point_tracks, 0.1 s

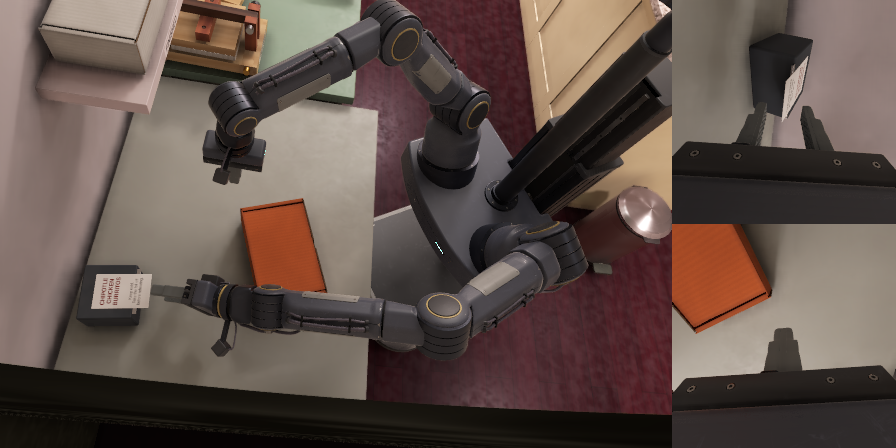R -210 -98 979, -19 41 89, -98 -16 -14, 0. L -338 137 930, -97 -8 25, -20 -38 -90, 40. Base. Camera 1027, 15 -40 -90
0: (233.9, 143.2, 0.873)
1: (238.6, 176.5, 0.981)
2: (228.9, 174.8, 0.978)
10: (218.8, 299.7, 0.900)
11: (155.5, 288.7, 0.903)
12: (171.6, 296.3, 0.957)
base: (0.000, 0.000, 0.000)

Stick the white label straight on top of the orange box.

0: (233.7, 143.2, 0.873)
1: (238.7, 176.6, 0.981)
2: (228.8, 174.9, 0.978)
10: (218.8, 299.6, 0.901)
11: (155.7, 288.7, 0.904)
12: (171.7, 296.2, 0.958)
